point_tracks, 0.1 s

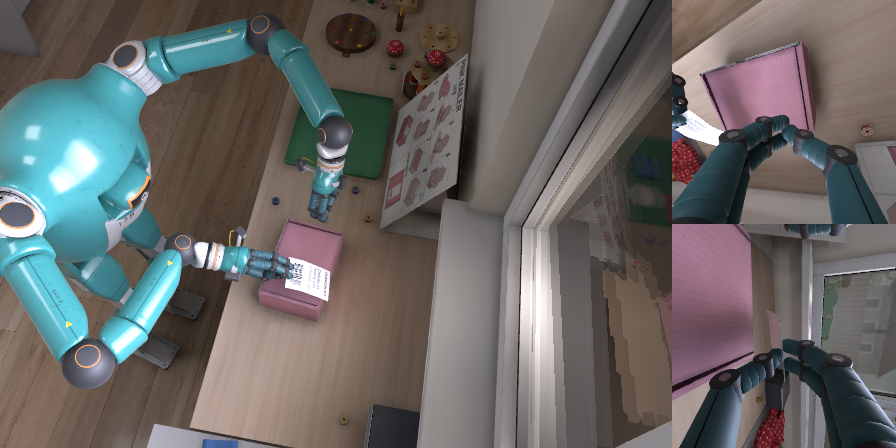R -112 107 1388, 94 22 24, 32 -46 -83, 0, tips 0 -8 145, 12 5 146, -12 5 146. L -31 -21 1468, -13 74 66, 50 -53 68, 0, tips 0 6 144, 12 -2 146, -12 -2 146. Base. Camera 2234, 3 -51 -86
0: (232.5, 259.5, 1.359)
1: (284.0, 272.5, 1.396)
2: (286.3, 269.0, 1.380)
3: (0.000, -0.008, 0.145)
4: (0.012, 0.005, 0.146)
5: (-0.012, 0.005, 0.146)
10: (327.7, 174.0, 1.388)
11: (324.0, 211.8, 1.474)
12: (319.6, 216.2, 1.461)
13: (0.000, 0.006, 0.144)
14: (0.012, -0.002, 0.146)
15: (-0.012, -0.002, 0.146)
base: (0.000, 0.000, 0.000)

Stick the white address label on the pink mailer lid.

0: (235.0, 236.1, 1.398)
1: (283.4, 256.3, 1.427)
2: (285.6, 253.1, 1.409)
3: (0.000, 0.000, 0.141)
4: (0.012, -0.002, 0.143)
5: (-0.012, 0.000, 0.143)
10: (327.9, 174.0, 1.388)
11: (324.1, 211.8, 1.475)
12: (319.7, 216.2, 1.461)
13: (0.000, 0.005, 0.144)
14: (0.012, -0.002, 0.145)
15: (-0.012, -0.002, 0.145)
